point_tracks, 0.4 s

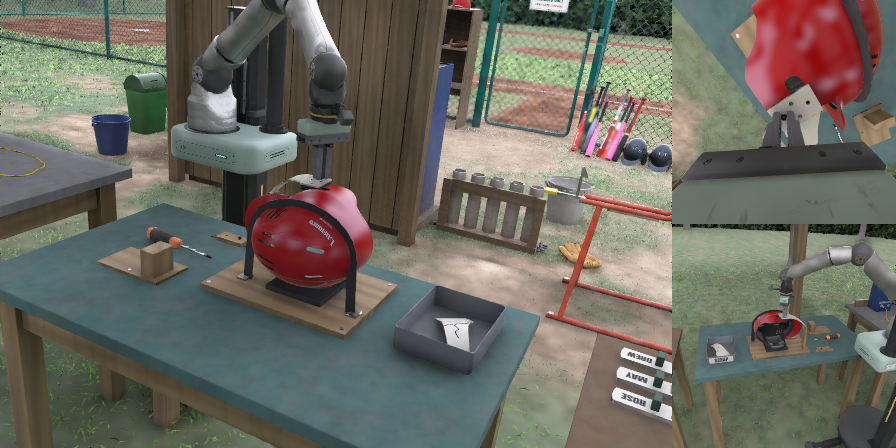R -34 -112 1382, -8 93 36, -82 14 -55, 8. Base. Camera 656, 8 -93 -37
0: (323.8, 119.1, 1.338)
1: (325.0, 171.8, 1.390)
2: (314.5, 173.1, 1.374)
base: (0.000, 0.000, 0.000)

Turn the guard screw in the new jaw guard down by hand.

0: (324.0, 119.5, 1.339)
1: (325.2, 172.2, 1.389)
2: (315.0, 173.4, 1.376)
